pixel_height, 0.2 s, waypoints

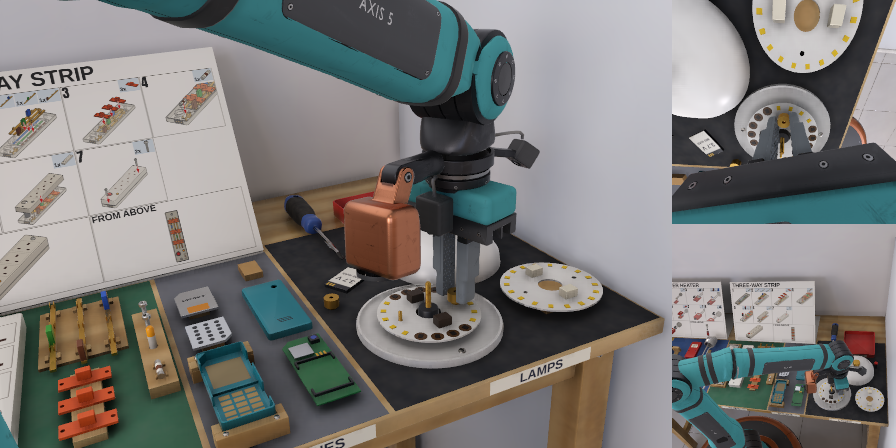R 106 332 583, -1 100 0, 65 0 -76, 16. Camera 369, -3 39 92, 100 7 0

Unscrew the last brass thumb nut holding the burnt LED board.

R455285038500507499515
